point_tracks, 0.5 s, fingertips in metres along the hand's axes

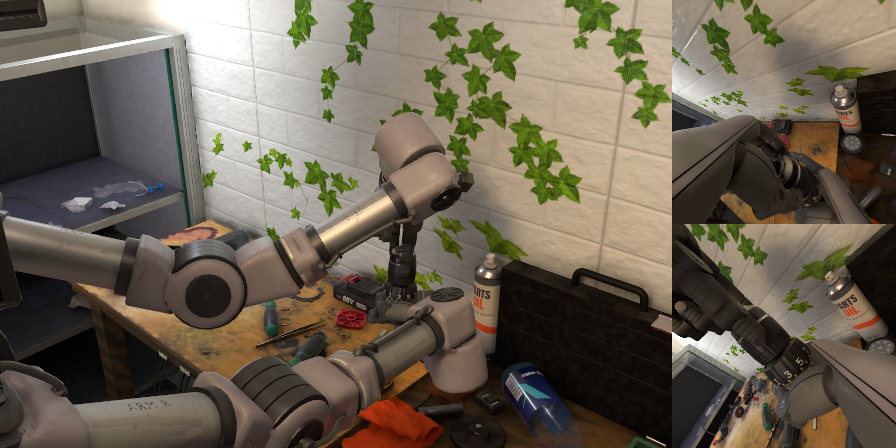R 55 130 1147, -83 -6 55, 55 -23 81, 1, tips 29 60 104, 26 108 122, 5 43 111, -11 54 122, -40 102 103. L 102 56 1101, -3 96 29, 2 29 -96, 36, tips 16 -19 124, 23 -71 125, 5 -71 126, -11 -40 65, -27 -38 59. Base. Camera 1462, -3 -90 -43
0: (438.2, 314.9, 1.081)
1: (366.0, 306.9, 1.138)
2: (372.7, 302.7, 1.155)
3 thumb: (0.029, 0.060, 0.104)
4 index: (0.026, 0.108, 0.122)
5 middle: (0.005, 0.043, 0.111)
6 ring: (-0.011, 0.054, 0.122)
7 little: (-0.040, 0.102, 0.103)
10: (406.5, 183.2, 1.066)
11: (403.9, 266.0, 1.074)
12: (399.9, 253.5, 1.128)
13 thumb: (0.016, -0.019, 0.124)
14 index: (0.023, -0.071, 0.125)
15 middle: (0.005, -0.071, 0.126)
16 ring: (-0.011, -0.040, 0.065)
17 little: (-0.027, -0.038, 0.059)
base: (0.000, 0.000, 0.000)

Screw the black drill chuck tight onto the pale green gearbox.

0: (437.5, 314.0, 1.081)
1: (365.6, 306.5, 1.139)
2: (371.9, 302.5, 1.155)
3 thumb: (0.028, 0.072, 0.093)
5 middle: (0.005, 0.040, 0.109)
7 little: (-0.040, 0.102, 0.104)
10: (407.2, 184.1, 1.065)
11: (391.0, 262.0, 1.092)
12: (413.0, 258.7, 1.109)
13 thumb: (0.020, -0.063, 0.108)
14 index: (0.021, -0.048, 0.118)
15 middle: (0.005, -0.050, 0.116)
16 ring: (-0.011, -0.040, 0.059)
17 little: (-0.027, -0.038, 0.055)
